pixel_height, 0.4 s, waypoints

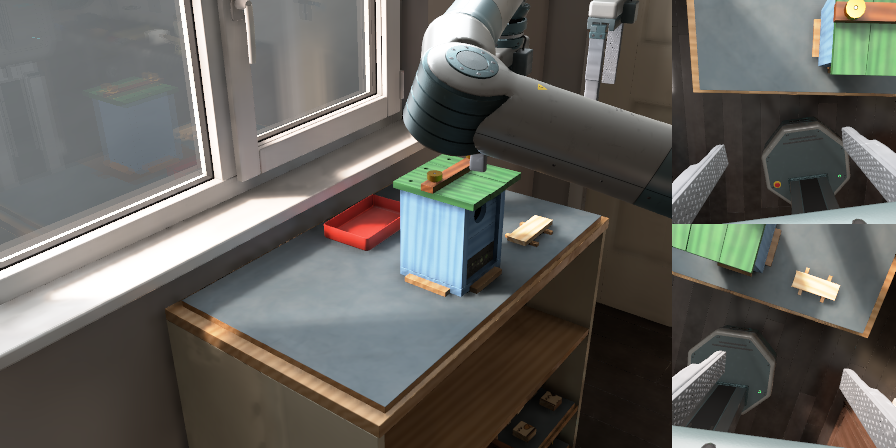R 483 415 1344, 0 100 0, 52 0 86, 128. L 234 429 1084, 0 100 0, 52 0 86, 128. Base. Camera 816, -2 45 89, 100 4 0

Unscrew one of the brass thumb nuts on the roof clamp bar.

R596086398500500500500 L489149383500500500500 B570498478
